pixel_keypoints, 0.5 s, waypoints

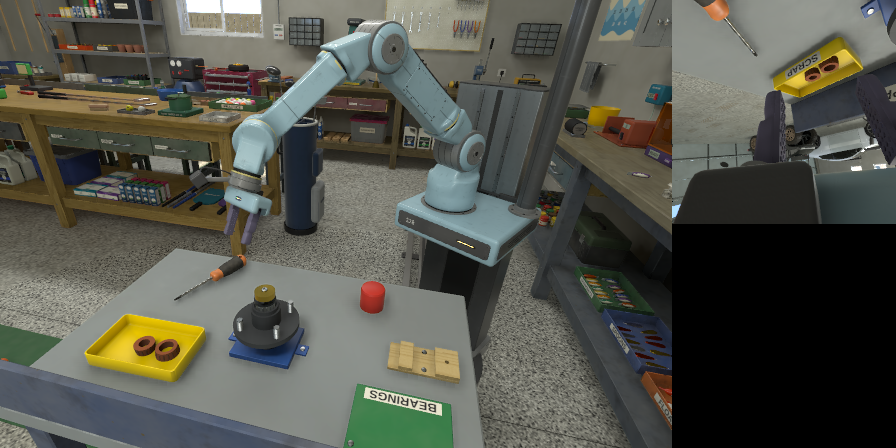R -217 11 734, -30 95 9, 74 29 -61, 51. Camera 505, 3 -89 -46

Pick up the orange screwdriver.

R412458666379516623398532637
